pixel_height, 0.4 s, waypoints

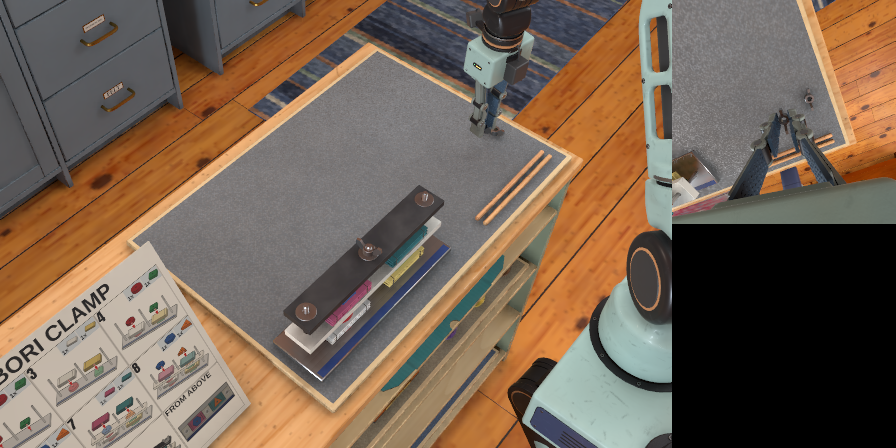R 265 984 1002, 0 100 0, 78 0 63, 16. Base. Camera 1064, 0 79 62, 100 0 0

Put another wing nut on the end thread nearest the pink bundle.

R483090173500486500484 B500500500
